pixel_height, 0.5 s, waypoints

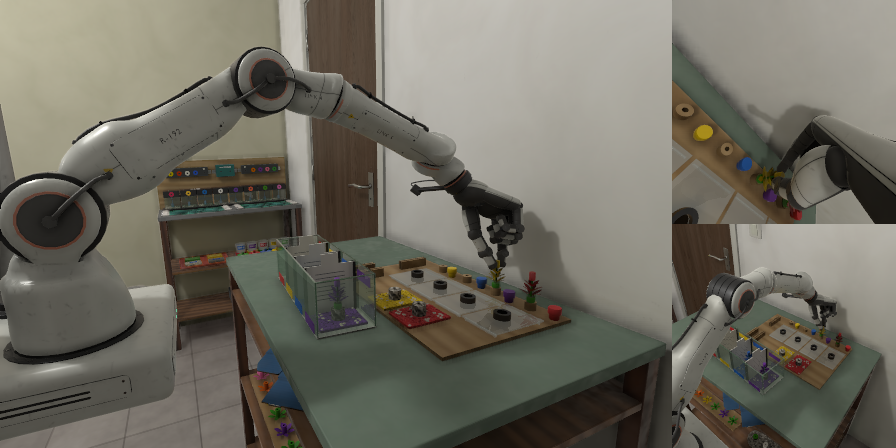R 367 261 835, 13 94 -31, 93 0 38, 0, tips 21 52 176, 23 80 178, 9 62 97, -14 57 87, -30 57 78. Base. Camera 353, -1 19 98, 100 4 0

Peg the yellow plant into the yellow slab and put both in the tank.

R491247121499500502501t502518494i503482494m500500494r499502494l500502495
